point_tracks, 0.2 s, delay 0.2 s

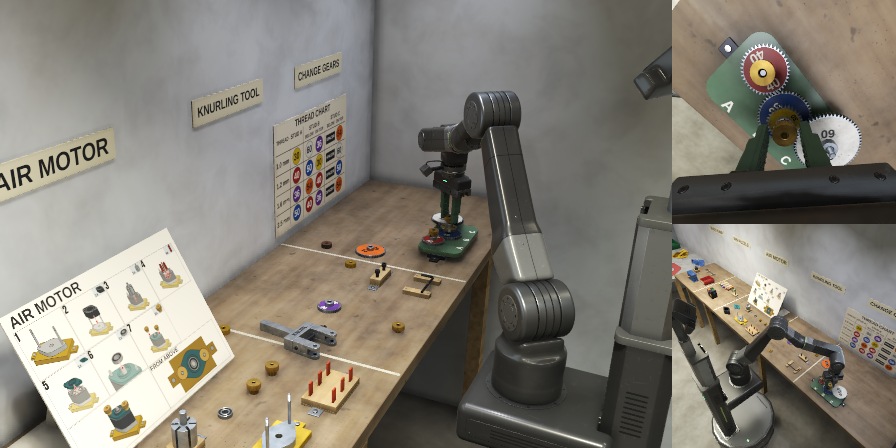R 316 -22 2071, -2 93 37, -49 -33 81, 34. Base. Camera 836, 1 -93 -37
0: (451.7, 173.9, 2.026)
1: (454.6, 218.2, 2.049)
2: (442.6, 211.9, 2.093)
base: (0.000, 0.000, 0.000)

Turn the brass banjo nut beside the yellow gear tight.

0: (451.7, 173.7, 2.026)
1: (458.6, 215.7, 2.066)
2: (438.9, 214.1, 2.075)
